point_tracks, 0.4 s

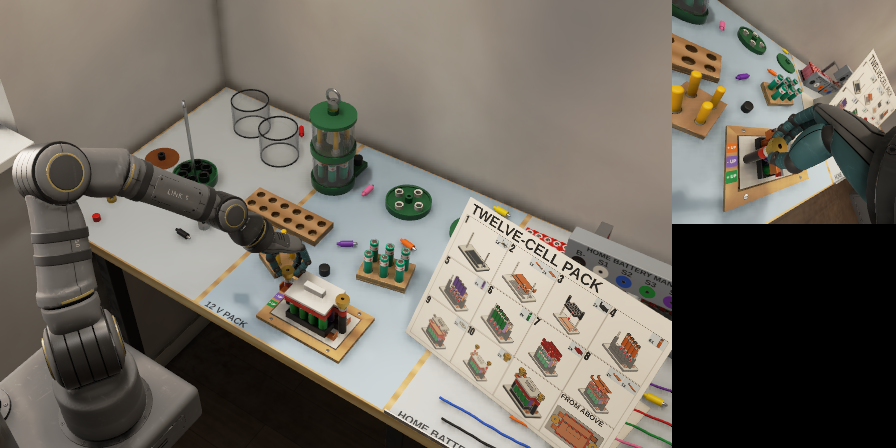R -93 89 1502, 0 72 69, 97 -16 17, 17, tips 12 24 104, 21 53 105, 6 54 105. Base. Camera 2029, 0 -72 -69
0: (284.3, 224.3, 1.419)
1: (277.4, 270.7, 1.499)
2: (296.2, 267.5, 1.505)
3: (0.012, 0.024, 0.104)
4: (0.021, 0.053, 0.105)
5: (0.006, 0.054, 0.105)
base: (0.000, 0.000, 0.000)

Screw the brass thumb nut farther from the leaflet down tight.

0: (284.9, 224.3, 1.418)
1: (281.8, 270.1, 1.499)
2: (293.0, 268.2, 1.503)
3: (0.019, 0.052, 0.092)
4: (0.017, 0.037, 0.100)
5: (0.004, 0.041, 0.099)
